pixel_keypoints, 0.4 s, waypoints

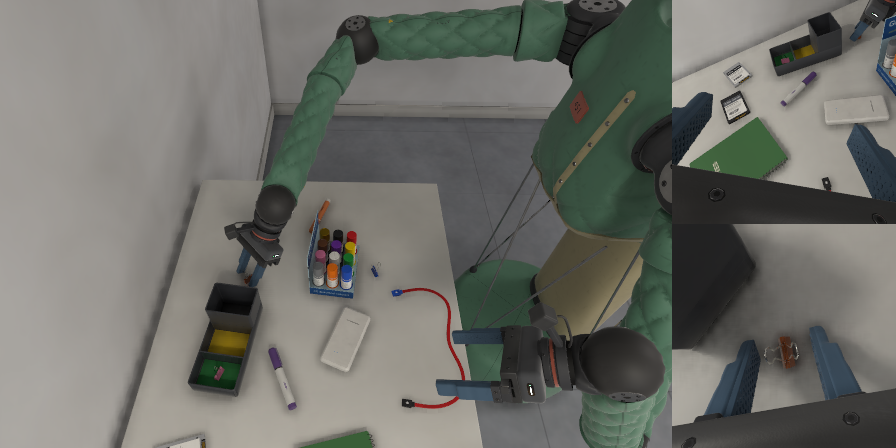R -215 125 1049, -39 80 45, -66 -59 47, 42. L 174 201 636, -87 13 48, 41 -35 84, 110. Base. Camera 917, 0 -63 -78

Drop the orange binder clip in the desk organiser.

R427517500414579509409570491 L704704500623664500607745500 B500500500
